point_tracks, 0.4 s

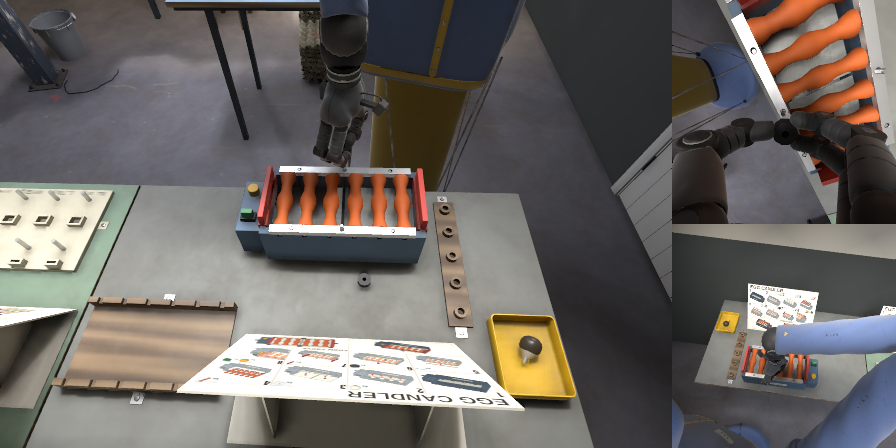R 17 -155 787, 2 56 83, -51 72 -47, 16, tips 0 -21 158, 15 16 160, -15 18 160. Base. Camera 1570, -2 -56 -83
0: (342.9, 104.8, 0.688)
1: (347.1, 145.7, 0.796)
2: (338.8, 156.1, 0.779)
3: (0.000, -0.021, 0.158)
4: (0.015, 0.016, 0.160)
5: (-0.015, 0.018, 0.160)
base: (0.000, 0.000, 0.000)

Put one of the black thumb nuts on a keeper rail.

0: (343.3, 106.1, 0.691)
1: (345.5, 148.7, 0.796)
2: (340.7, 154.8, 0.786)
3: (0.000, -0.011, 0.152)
4: (0.015, 0.007, 0.155)
5: (-0.015, 0.008, 0.155)
